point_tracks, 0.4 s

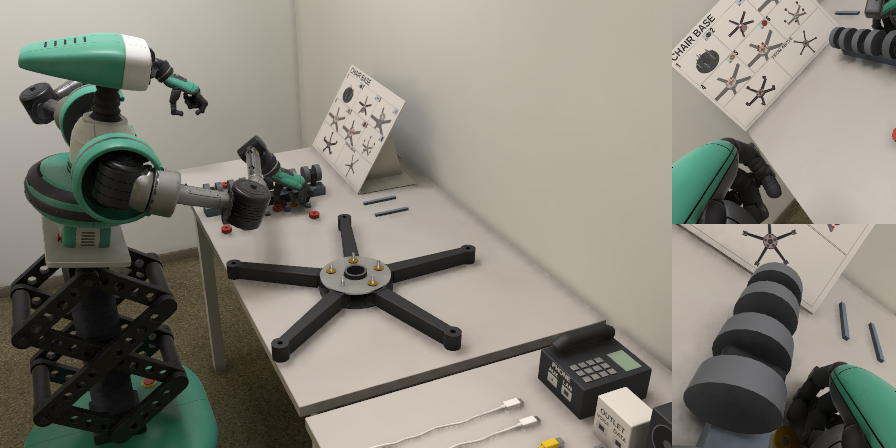R -123 -50 2179, 3 87 49, 98 -12 16, 21, tips 17 22 106, 17 72 107, 6 44 74, -10 40 66, -21 39 60. L -449 -331 2334, 4 88 47, -99 9 -8, 21, tips 17 -22 107, 17 -72 108, 7 -44 75, -9 -40 66, -22 -39 60. Base. Camera 954, -3 -89 -46
0: (290.0, 167.4, 2.120)
1: (285.2, 206.2, 2.175)
2: (299.2, 204.7, 2.182)
3: (0.017, 0.022, 0.106)
4: (0.017, 0.072, 0.107)
5: (0.006, 0.044, 0.074)
6: (-0.010, 0.040, 0.066)
7: (-0.021, 0.039, 0.060)
10: (183.7, 77.4, 2.278)
11: (182.2, 115.8, 2.333)
12: (195.6, 114.8, 2.336)
13: (0.017, -0.022, 0.107)
14: (0.017, -0.072, 0.108)
15: (0.007, -0.044, 0.075)
16: (-0.009, -0.040, 0.066)
17: (-0.022, -0.039, 0.060)
base: (0.000, 0.000, 0.000)

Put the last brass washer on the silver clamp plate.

0: (289.9, 168.0, 2.120)
1: (286.2, 206.7, 2.176)
2: (298.2, 205.3, 2.181)
3: (0.017, 0.027, 0.107)
4: (0.017, 0.068, 0.108)
6: (-0.010, 0.040, 0.065)
7: (-0.021, 0.040, 0.060)
13: (0.016, -0.022, 0.107)
14: (0.017, -0.071, 0.108)
15: (0.006, -0.044, 0.075)
16: (-0.010, -0.040, 0.065)
17: (-0.021, -0.039, 0.059)
